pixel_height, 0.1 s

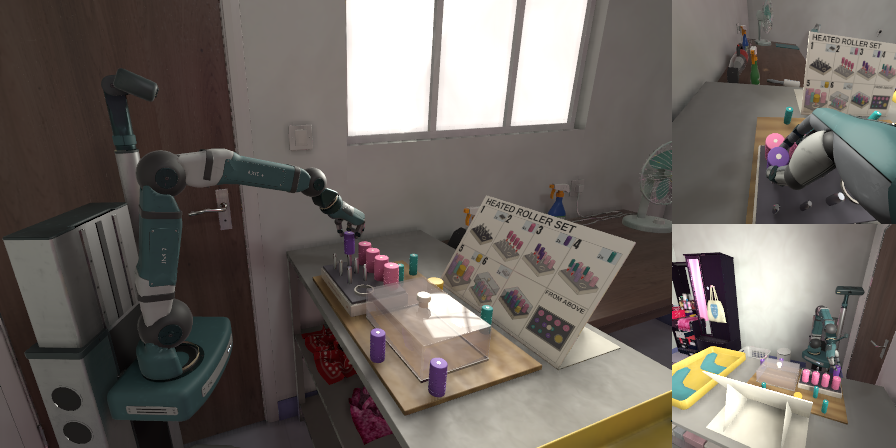R 31 390 1052, -7 86 51, 99 14 -9, 15, tips 15 26 124, 15 67 125, 7 44 63. Base. Camera 550, -1 32 95, 100 2 0

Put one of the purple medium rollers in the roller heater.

R348237148500500500485t501513497i502488497m500500500
